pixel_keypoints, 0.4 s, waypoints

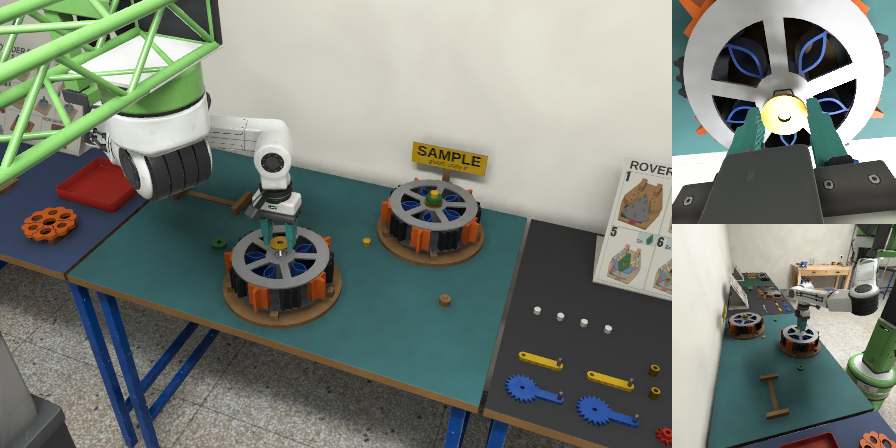R -126 36 1356, 0 79 61, 95 19 -24, 45. Base. Camera 984, 0 -80 -60

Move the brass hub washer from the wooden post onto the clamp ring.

R440459502433520500454528503 B500500500
